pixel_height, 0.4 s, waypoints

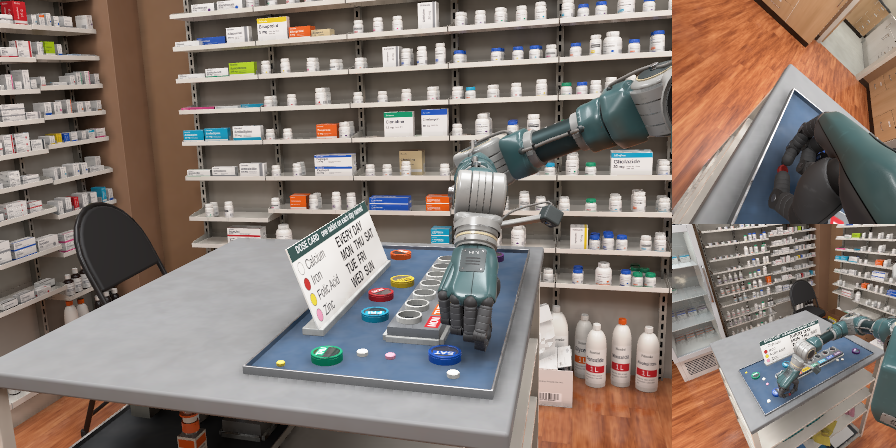R 183 370 883, 0 100 1, -33 1 -94, 1, tips 18 35 105, 19 58 107, 6 44 71, -9 40 63, -21 39 57. Base. Camera 379, -1 21 98, 100 5 0

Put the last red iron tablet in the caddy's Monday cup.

R434317036500500500499t500504499i501496499m500500495r500500496l500500497 B500500500
